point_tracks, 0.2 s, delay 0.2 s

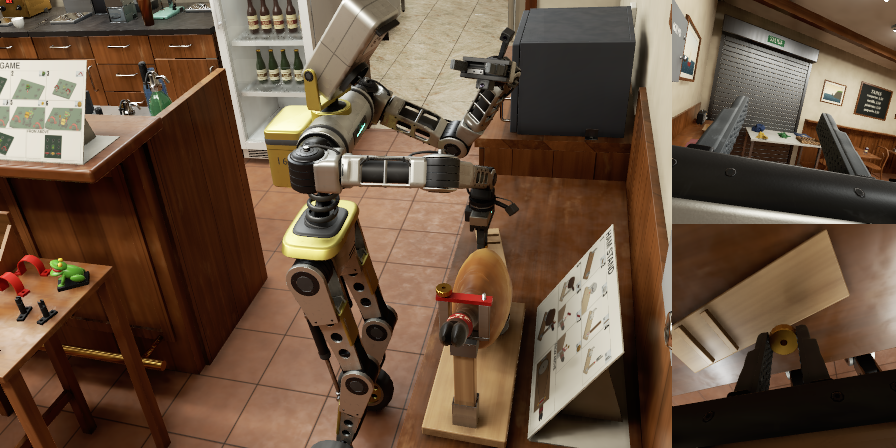R 405 55 1858, 11 84 53, -36 53 -77, 25. L 292 -338 1440, -54 12 -83, -83 -22 51, 70. Base. Camera 1122, -11 -84 -53
0: (481.4, 205.8, 1.794)
1: (482.9, 238.4, 1.875)
2: (479.7, 247.4, 1.840)
10: (490.6, 69.4, 1.540)
11: (451.8, 63.4, 1.463)
12: (490.9, 67.5, 1.417)
base: (0.000, 0.000, 0.000)

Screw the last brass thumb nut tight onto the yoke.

0: (455.2, 200.8, 1.753)
1: (455.4, 235.4, 1.831)
2: (456.3, 242.6, 1.801)
10: (490.6, 69.3, 1.540)
11: (451.8, 63.3, 1.463)
12: (491.0, 67.3, 1.417)
